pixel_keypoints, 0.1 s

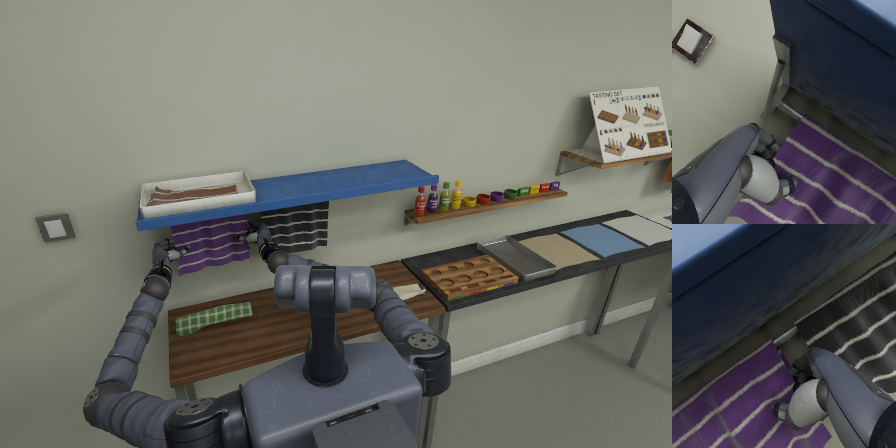R -319 26 1375, -92 -4 39, 32 -67 67, 12, tips 15 28 124, 15 66 125, 6 44 74, -10 40 66, -21 39 59. L -491 66 1320, 45 -28 84, 83 47 -29, 12, tips 15 -28 124, 15 -66 125, 6 -44 74, -10 -40 66, -21 -39 59. Base. Camera 1816, -1 -89 -45

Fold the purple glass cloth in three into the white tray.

R435512501403513503406506499t500503500i500496500m500500501r500501500l500499500 L315548501348531502344527499t500497500i500504500m500500501r500499500l500501500 B500500500
